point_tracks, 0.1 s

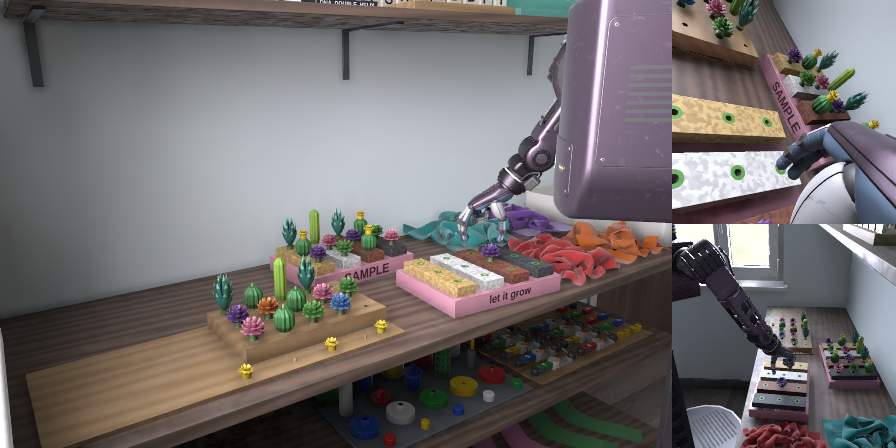R 310 26 1166, 2 97 26, -95 -6 30, 56, tips 12 5 104, 20 74 106, 5 74 105, -8 35 51, -18 34 47. Base. Camera 1227, -2 -97 -26
0: (484.4, 179.4, 1.135)
1: (500.5, 236.7, 1.154)
2: (463.2, 234.2, 1.177)
3: (0.012, 0.005, 0.104)
4: (0.020, 0.074, 0.106)
5: (0.005, 0.074, 0.105)
6: (-0.008, 0.035, 0.051)
7: (-0.018, 0.034, 0.047)
base: (0.000, 0.000, 0.000)

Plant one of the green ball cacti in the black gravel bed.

0: (472.9, 179.5, 1.115)
1: (489.4, 237.9, 1.134)
2: (451.5, 235.4, 1.157)
6: (-0.008, 0.034, 0.053)
7: (-0.018, 0.034, 0.048)
